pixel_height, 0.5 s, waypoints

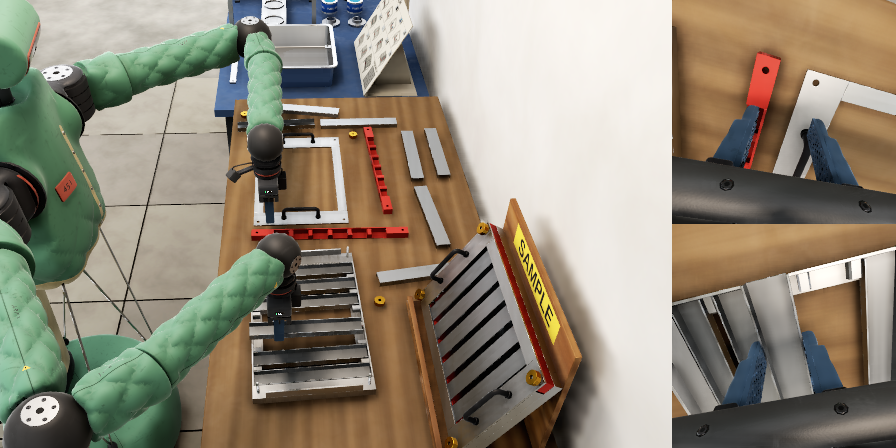R -101 1094 921, -3 100 -1, -10 0 99, 35. L -148 1092 1297, 0 100 0, -11 0 99, 48. Base. Camera 1154, 1 66 75, 100 -2 0

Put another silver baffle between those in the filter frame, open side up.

R277329047500499501492 L264180063500499500500 B500500500
